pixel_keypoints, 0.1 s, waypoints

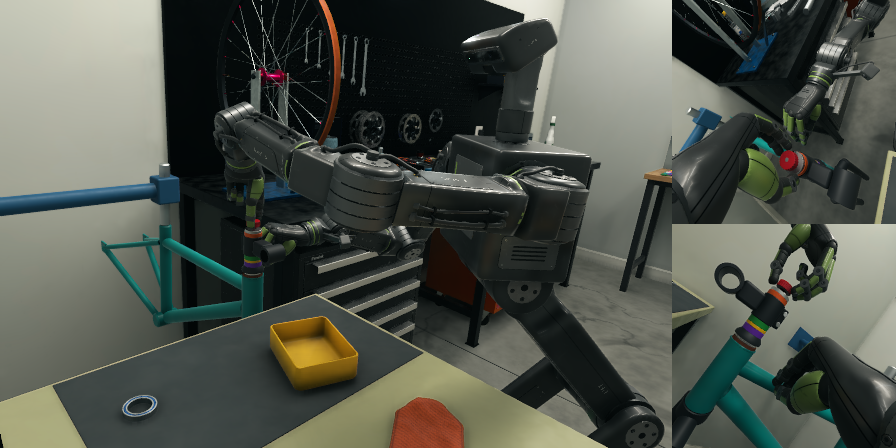R -181 91 1052, -65 74 -18, -55 -62 -56, 0, tips 14 41 123, 22 51 126, 4 50 125, -12 51 122, -28 53 109. L -169 -8 929, -7 96 28, 7 28 -96, 32, tips 14 -23 124, 24 -70 125, 6 -70 125, -10 -41 66, -21 -40 59. Base. Camera 414, 6 -96 -28

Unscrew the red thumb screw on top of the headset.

R456499500424561500418553500t500502499i499497499m500500500r500500500l500501500 L417406501411499499422487504t499499500i500500500m500501500r500500499l500500499 B500500500
